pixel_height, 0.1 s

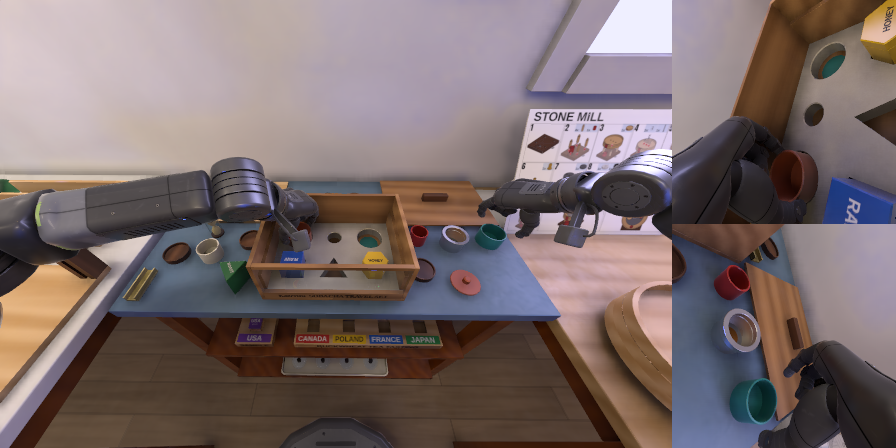R 373 363 356, 26 94 22, -64 0 77, 45, tips 15 5 124, 15 88 125, 6 43 74, -10 40 66, -21 39 59. L -87 380 345, -19 97 16, -66 0 -75, 35, tips 15 -12 124, 15 -81 125, 6 -45 63, -10 -43 56, -22 -42 51. Base. Head 0 32. Camera 431, 0 72 70, 100 0 0

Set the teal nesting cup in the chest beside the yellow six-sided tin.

R495228047500500500493t500506500i500493500m500500500r500500499l500500500 L297231050500500500486t500499500i500501500m500500500r500500500l500500500 B500500500 E500500
